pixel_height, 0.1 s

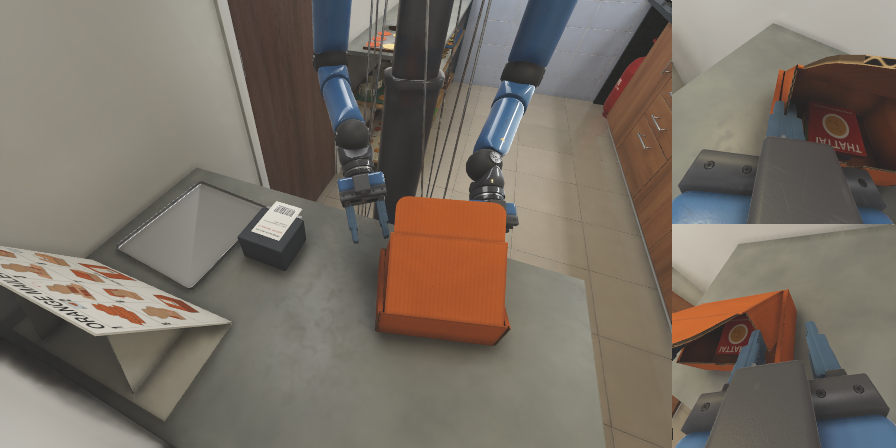R 61 470 411, 14 48 -87, -98 16 -7, 51. L 302 500 364, -11 35 -93, -99 -4 10, 2. Base. Camera 610, -1 73 68, 100 2 0

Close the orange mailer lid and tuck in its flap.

R365234142504492496511 L492260110500500501498 B500500500
